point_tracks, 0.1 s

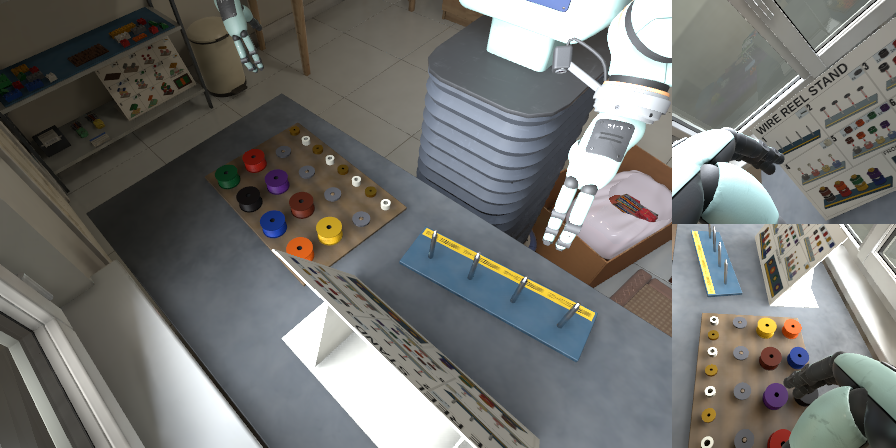R -161 -367 867, 36 26 89, 4 95 -29, 81, tips 13 -10 103, 18 89 104, 3 90 105. L 270 -19 497, 7 60 80, 48 -72 50, 81, tips 13 10 103, 18 -89 104, 3 -90 105. Base. Camera 1500, -7 -60 -80
0: (222.0, 3.0, 0.760)
1: (257.4, 25.5, 0.882)
2: (256.8, 65.8, 0.852)
3: (0.013, -0.010, 0.103)
4: (0.018, 0.089, 0.104)
5: (0.003, 0.090, 0.105)
10: (607.6, 128.1, 0.402)
11: (571.0, 178.7, 0.522)
12: (553.1, 238.4, 0.472)
13: (0.013, 0.010, 0.103)
14: (0.018, -0.089, 0.104)
15: (0.003, -0.090, 0.105)
base: (0.000, 0.000, 0.000)

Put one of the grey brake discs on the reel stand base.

0: (222.8, 3.1, 0.757)
1: (258.0, 25.5, 0.879)
2: (257.5, 66.1, 0.850)
10: (610.5, 130.7, 0.401)
11: (573.0, 180.6, 0.521)
12: (555.2, 240.7, 0.471)
base: (-0.001, -0.009, 0.000)
